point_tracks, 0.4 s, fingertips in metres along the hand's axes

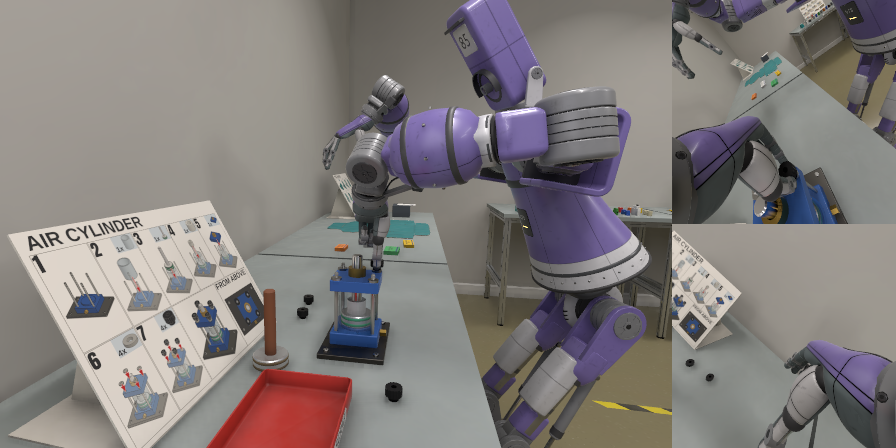R 35 -161 1093, -1 99 16, -100 -1 2, 96, tips 15 -12 123, 21 106 124, 4 106 125, -13 107 122. L 80 71 787, -1 99 16, -10 16 -98, 9, tips 16 -30 124, 15 -63 125, 7 -45 63, -10 -42 56. Base. Camera 350, 0 -99 -16
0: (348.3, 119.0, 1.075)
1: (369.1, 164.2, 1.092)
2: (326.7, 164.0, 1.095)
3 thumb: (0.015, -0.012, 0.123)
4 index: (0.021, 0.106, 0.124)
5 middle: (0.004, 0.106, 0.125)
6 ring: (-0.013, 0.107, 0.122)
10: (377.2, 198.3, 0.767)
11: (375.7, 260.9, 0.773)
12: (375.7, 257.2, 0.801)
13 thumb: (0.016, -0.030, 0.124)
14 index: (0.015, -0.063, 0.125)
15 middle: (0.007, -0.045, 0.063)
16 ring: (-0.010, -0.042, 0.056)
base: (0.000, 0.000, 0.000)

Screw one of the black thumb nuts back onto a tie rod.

0: (348.4, 119.0, 1.075)
1: (369.1, 164.2, 1.092)
2: (326.8, 164.0, 1.095)
10: (376.9, 198.0, 0.768)
11: (375.5, 260.0, 0.777)
12: (376.0, 257.5, 0.796)
13 thumb: (0.015, -0.039, 0.122)
14 index: (0.017, -0.053, 0.122)
